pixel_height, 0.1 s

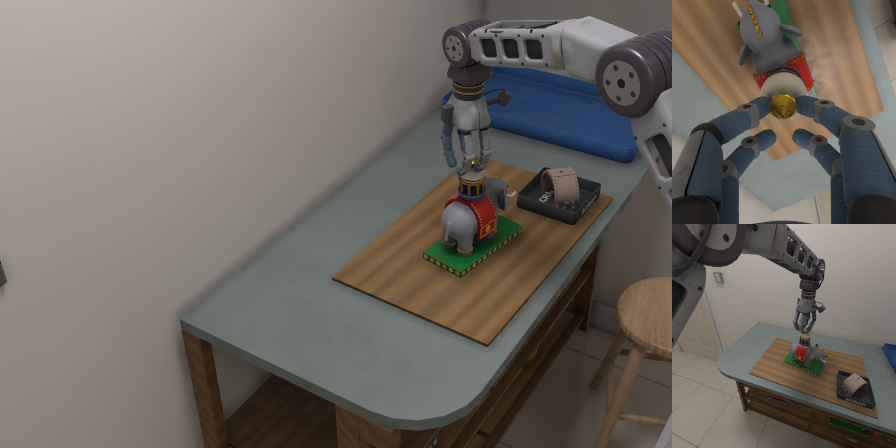R 209 905 1476, 0 100 1, 38 1 -92, 21, tips 18 -19 147, 18 18 147, -18 16 147, -18 -16 146. Base. Camera 1131, -3 58 82, 100 5 0

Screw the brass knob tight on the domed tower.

R464161226500501500482t500519491i500475488m500477489r500523489 B500500500
